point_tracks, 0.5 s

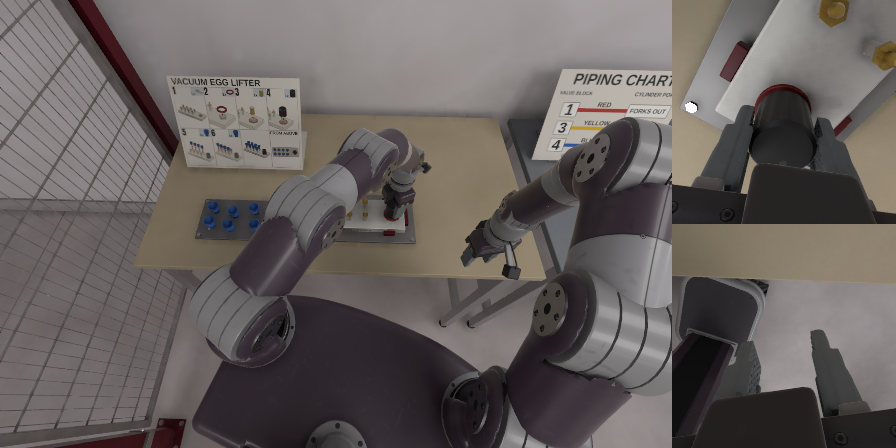R 348 85 779, 0 49 87, 98 -17 9, 44. L 177 -52 969, 0 50 87, -38 -80 46, 48. Base. Camera 893, 0 -49 -87
0: (496.5, 234.9, 0.675)
1: (462.9, 259.5, 0.776)
2: (487.0, 254.9, 0.782)
10: (399.5, 182.5, 0.865)
11: (387.3, 197.7, 0.985)
12: (397.5, 214.9, 0.953)
base: (0.000, 0.000, 0.000)

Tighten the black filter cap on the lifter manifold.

0: (496.5, 235.0, 0.675)
1: (462.9, 259.5, 0.776)
2: (487.1, 254.9, 0.782)
10: (399.8, 182.6, 0.865)
11: (398.5, 200.0, 0.981)
12: (386.6, 213.0, 0.957)
